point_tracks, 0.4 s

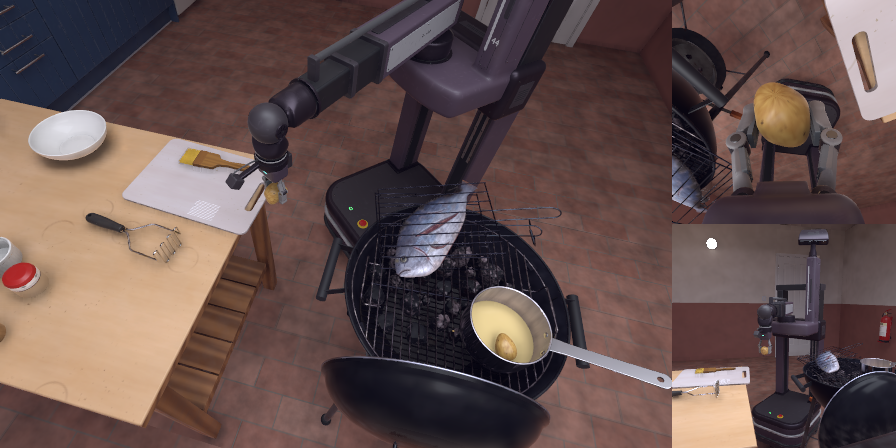R -138 -71 821, -6 59 81, -71 -59 38, 37. Camera 849, 6 -59 -81
0: (270.3, 152.9, 0.724)
1: (282.8, 199.2, 0.810)
2: (266.6, 185.1, 0.832)

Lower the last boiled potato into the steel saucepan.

0: (314.0, 170.9, 0.702)
1: (323.6, 215.0, 0.790)
2: (303.1, 203.4, 0.806)
